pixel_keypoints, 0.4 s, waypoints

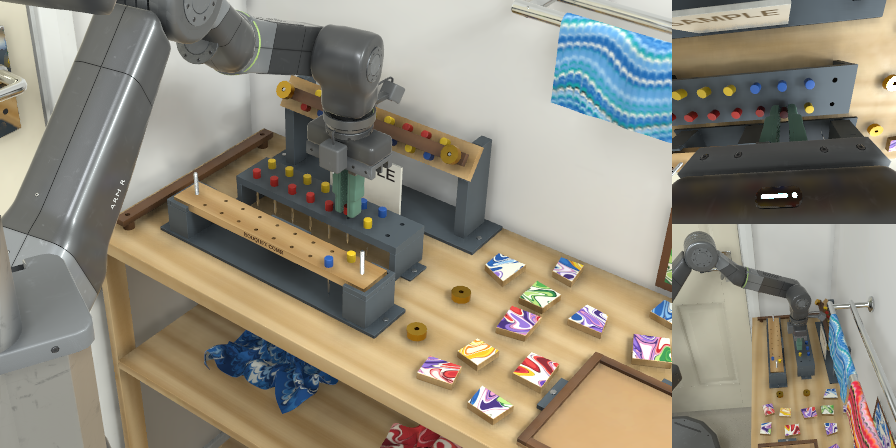R 17 -27 1551, -1 82 57, 79 36 -50, 11. Camera 944, 1 -82 -57

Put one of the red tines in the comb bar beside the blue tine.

R512300475505414474517421478
